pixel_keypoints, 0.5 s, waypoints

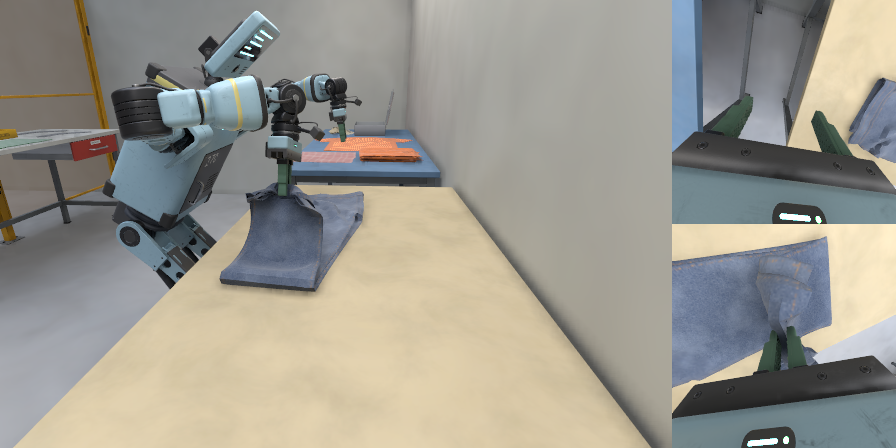R -123 -79 913, -4 100 8, -21 7 -98, 10. L 32 -370 1641, 16 93 33, -7 34 -94, 83. Base. Camera 405, -1 -94 -34

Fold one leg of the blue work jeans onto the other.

R458390576455460544453458553 L502327500
